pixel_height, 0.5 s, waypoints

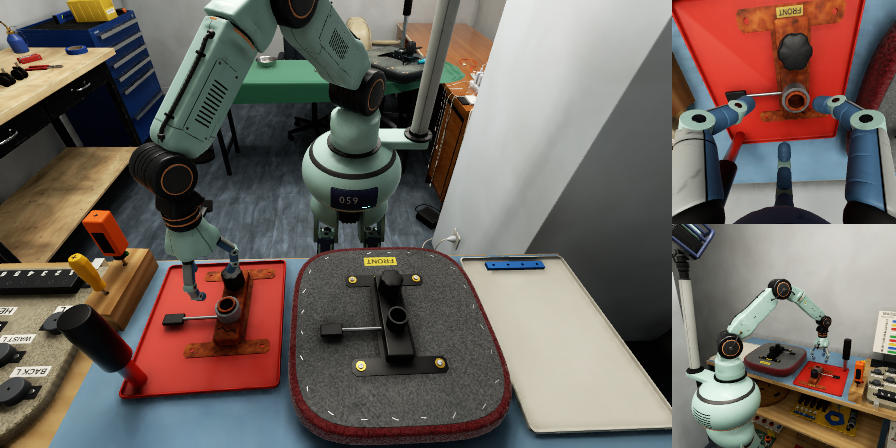R -257 528 407, 1 100 -2, 86 -2 -51, 74, tips 0 -45 147, 39 22 147, -39 23 146. Base. Camera 679, 1 68 73, 100 -1 0

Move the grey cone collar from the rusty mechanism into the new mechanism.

R219286136502489502499i500500500m499500500 B500500500
